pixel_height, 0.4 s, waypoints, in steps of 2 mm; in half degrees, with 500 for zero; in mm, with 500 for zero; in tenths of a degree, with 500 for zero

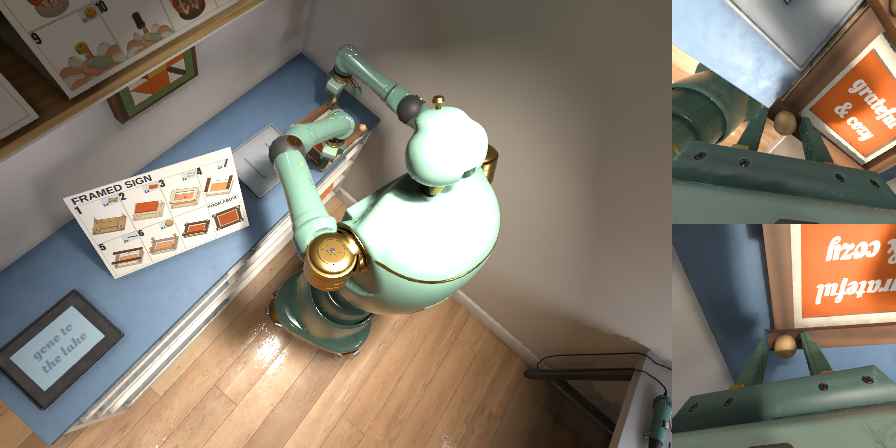R 278 1151 982, 1 100 1, -56 1 -83, 46. L 252 1154 714, 1 100 0, 26 0 97, 46. Base. Camera 1986, 23 90 37, 97 -24 0

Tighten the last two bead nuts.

R332097419498500501460 L325157418500500500460 B500500500
